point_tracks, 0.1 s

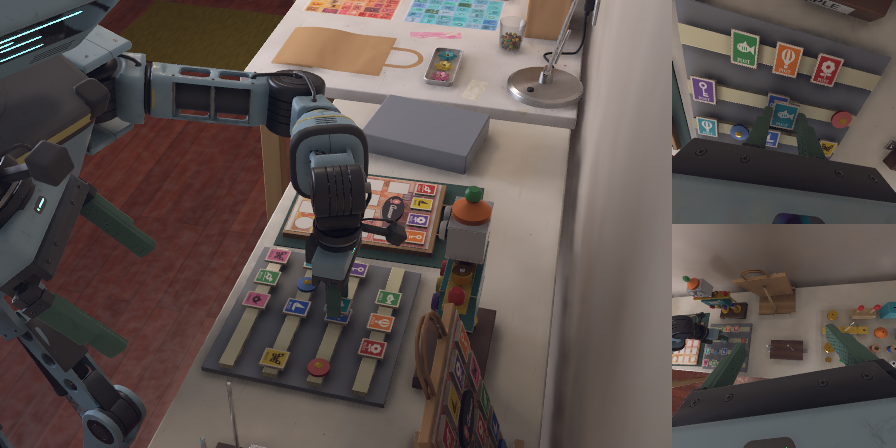R -185 58 735, 66 58 48, -3 66 -75, 110. L 3 116 1281, 0 78 62, -26 60 -75, 33. Base. Camera 951, -1 -78 -62
0: (7.9, 208.4, 0.677)
1: (139.3, 238.8, 0.784)
2: (106.3, 346.2, 0.686)
10: (336.5, 238.6, 1.206)
11: (332.1, 311.0, 1.261)
12: (341.2, 287.7, 1.301)
base: (0.000, 0.000, 0.000)

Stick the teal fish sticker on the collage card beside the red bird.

0: (8.3, 208.2, 0.677)
1: (139.6, 238.7, 0.784)
2: (106.6, 345.9, 0.686)
10: (348.3, 216.7, 1.243)
11: (344.0, 286.5, 1.301)
12: (351.3, 266.7, 1.336)
